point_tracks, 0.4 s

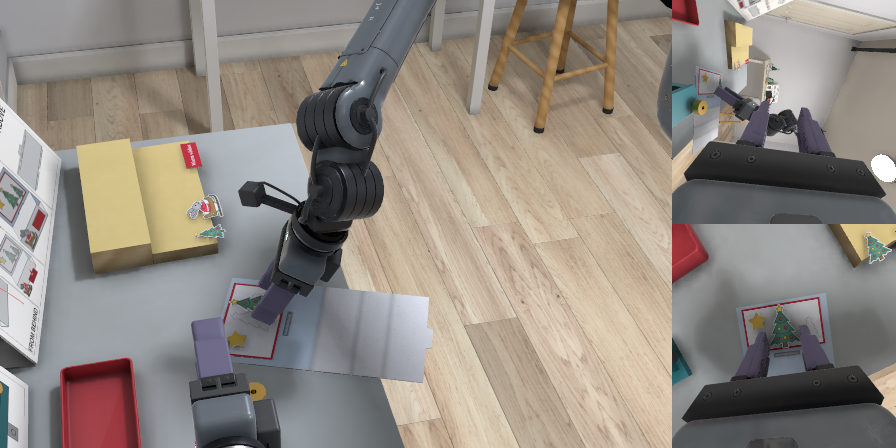R -86 94 1224, -46 64 62, 10 -65 75, 44. L -116 117 891, -22 -64 74, 2 -76 -65, 41. Camera 911, 2 -76 -65
0: (309.8, 237.4, 1.150)
1: (263.5, 315.1, 1.200)
2: (271.3, 279.5, 1.248)
10: (227.3, 455.6, 0.802)
11: (207.1, 327.1, 0.871)
12: (211.3, 371.5, 0.911)

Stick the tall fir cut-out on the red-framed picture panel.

0: (307.7, 251.2, 1.165)
1: (262.6, 326.3, 1.217)
2: (271.1, 292.5, 1.263)
10: (227.3, 455.7, 0.802)
11: (207.2, 327.1, 0.871)
12: (211.3, 371.5, 0.911)
